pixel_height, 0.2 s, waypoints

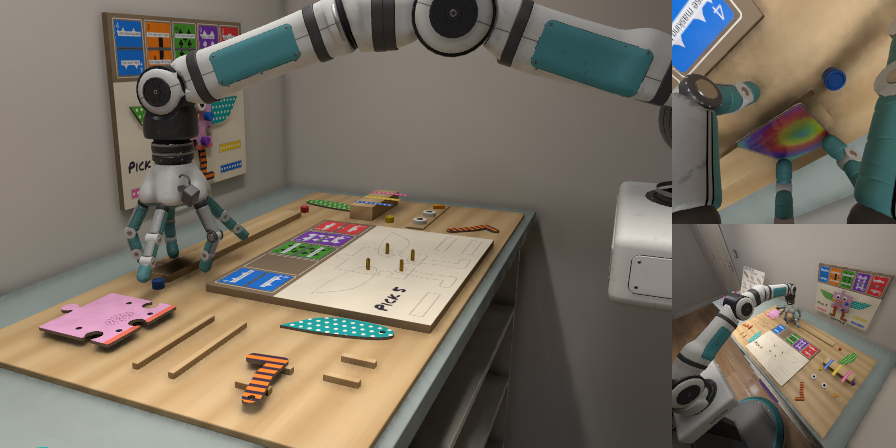R -239 303 900, 0 100 0, -89 0 47, 80, tips 0 -47 147, 113 -37 129, 28 39 146, -29 39 147, -113 -36 129. Base. Camera 336, 0 27 96, 100 0 0

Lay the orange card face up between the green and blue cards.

R177259029500500500479t500511500i500500500m493491500r507490500l501500500 B500500500
